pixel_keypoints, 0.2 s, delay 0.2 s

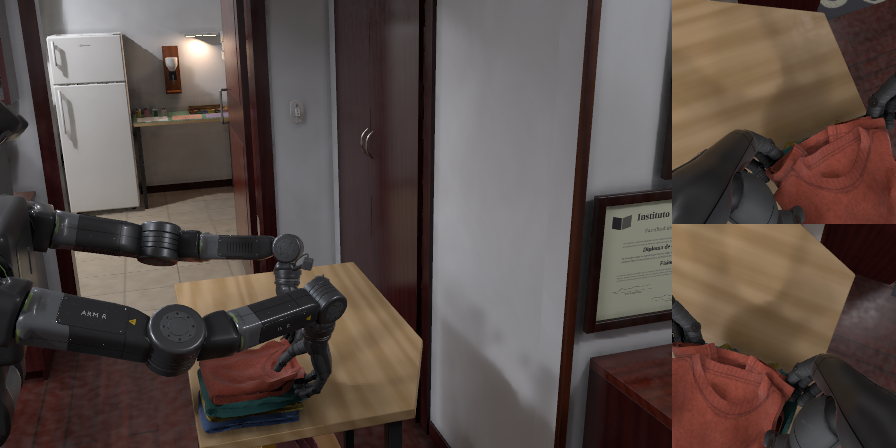R -96 315 1469, -74 57 36, 68 63 39, 42, tips 15 18 124, 21 75 125, 4 76 125, -13 76 122, -27 77 109. L -138 274 1609, -54 78 -33, -67 -63 -39, 42, tips 15 -18 124, 21 -75 125, 4 -75 125, -13 -76 122, -27 -78 109. Base. Camera 834, -3 -95 -30

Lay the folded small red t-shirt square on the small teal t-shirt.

R499684489445715488468742490t500500500i500500500m500500500r500499500l500500500 L468608510429658510450683511t499501501i500500501m500499500r500500499l500500500 B500500500
